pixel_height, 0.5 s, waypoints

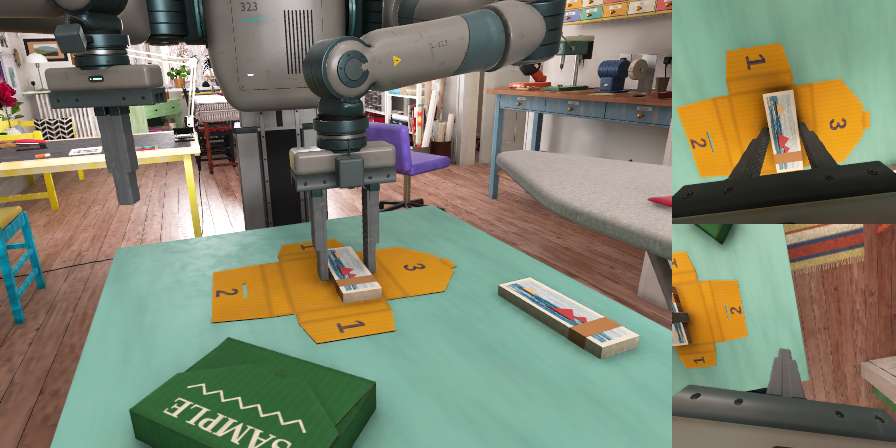R -289 158 613, 0 100 1, -100 0 3, 0. L 5 264 589, 1 100 0, 97 -1 23, 55. Base. Camera 280, -1 33 95, 100 4 0

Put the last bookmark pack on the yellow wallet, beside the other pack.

R128193123 L357241054500499500500 B500500500
